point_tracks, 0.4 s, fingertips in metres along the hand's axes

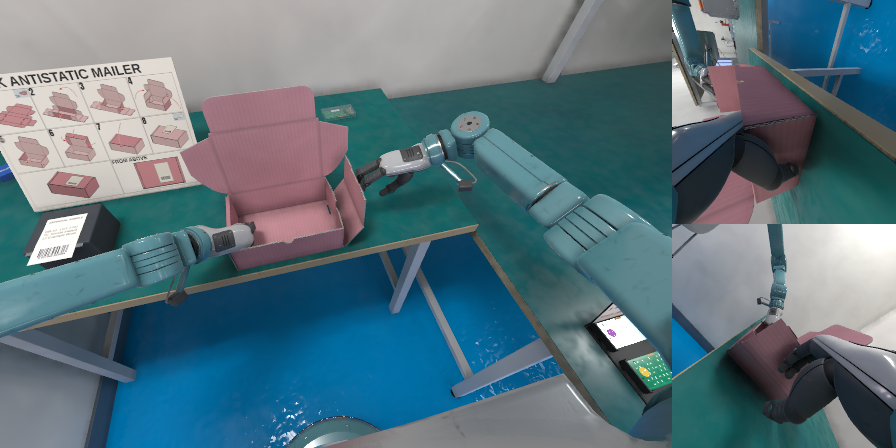R 84 -77 650, -46 47 75, -87 -9 -48, 47, tips 15 16 124, 21 78 125, 4 78 125. L -224 23 648, -26 -11 96, -95 21 -23, 3, tips 16 -34 123, 22 -52 124, 2 -53 124. Base. Head -14 52. Camera 547, 0 -62 -78
0: (406.4, 154.6, 0.559)
1: (383.6, 191.2, 0.666)
2: (359.6, 186.7, 0.633)
3 thumb: (0.015, 0.016, 0.124)
4 index: (0.021, 0.078, 0.125)
5 middle: (0.004, 0.078, 0.125)
10: (231.3, 242.9, 0.533)
11: (230.6, 234.4, 0.646)
12: (241.2, 232.2, 0.651)
13 thumb: (0.016, -0.034, 0.123)
14 index: (0.022, -0.052, 0.124)
15 middle: (0.002, -0.053, 0.124)
base: (0.000, 0.000, 0.000)
head: (-0.251, 0.901)

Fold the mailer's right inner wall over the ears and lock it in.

0: (381.0, 154.7, 0.543)
1: (361.8, 192.1, 0.649)
2: (336.0, 187.6, 0.617)
3 thumb: (0.015, 0.015, 0.124)
10: (231.7, 245.5, 0.537)
11: (231.3, 235.5, 0.649)
12: (240.4, 233.6, 0.654)
13 thumb: (0.019, -0.064, 0.110)
14 index: (0.019, -0.032, 0.114)
15 middle: (0.005, -0.042, 0.119)
